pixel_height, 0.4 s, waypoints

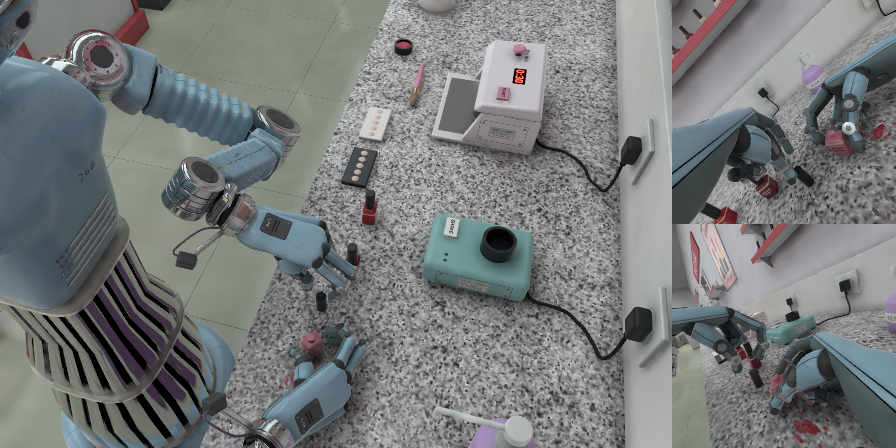R -47 786 386, -31 52 79, 91 -7 40, 44, tips 16 59 127, 26 120 128, 7 119 127, -10 63 72, -21 61 63. L -38 750 470, 13 99 0, -95 12 27, 28, tips 16 -67 126, 25 -111 128, 6 -111 127, -9 -63 72, -20 -60 62. Camera 815, -1 78 62, 100 2 0

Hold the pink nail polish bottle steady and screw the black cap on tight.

R313345029500501500499t499500500i500500500m500500500r501500499l500500501 L319294037500500500499t500499500i500500500m500500500r500500500l501500500
